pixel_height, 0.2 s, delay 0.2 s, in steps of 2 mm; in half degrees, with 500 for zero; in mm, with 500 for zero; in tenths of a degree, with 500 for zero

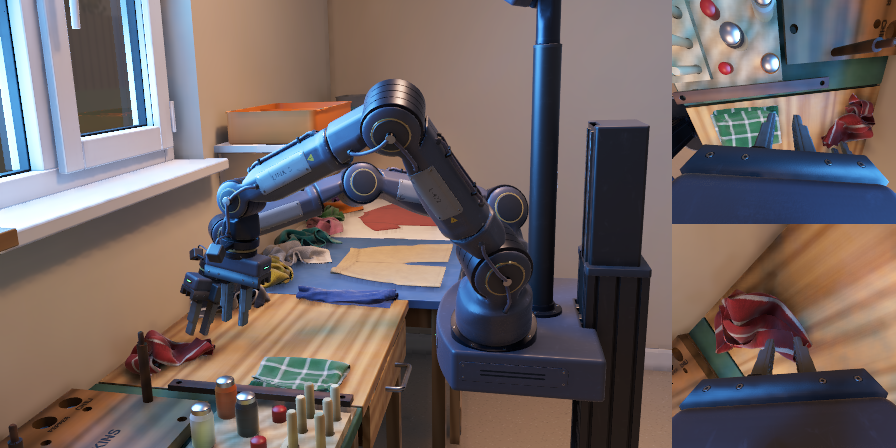R -320 537 1345, -32 94 -12, 65 31 69, 27. L -200 431 1135, -13 99 3, -90 -13 40, 24. Base. Camera 1353, -1 23 97, 100 4 0

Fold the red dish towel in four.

R197333402 B500500500
